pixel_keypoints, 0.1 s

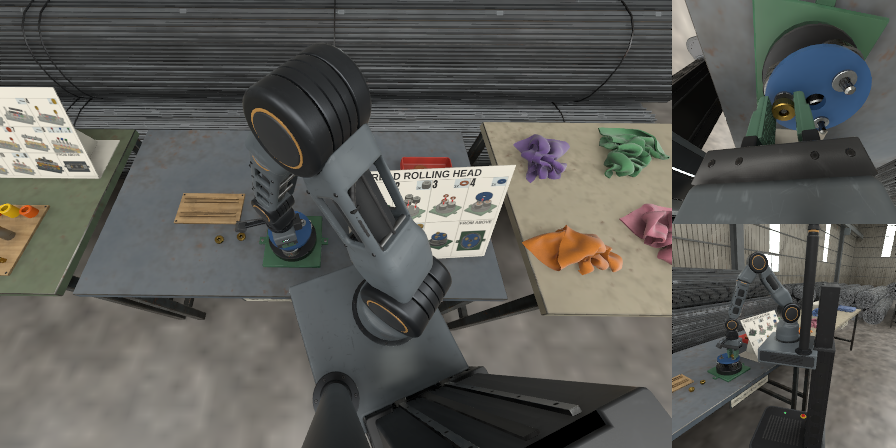R -137 39 748, 0 46 89, -31 -85 44, 25. Base. Head -20 63. Camera 800, 0 -46 -89

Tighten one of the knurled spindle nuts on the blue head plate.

R443489500450524507452515493 B500500500 E500499
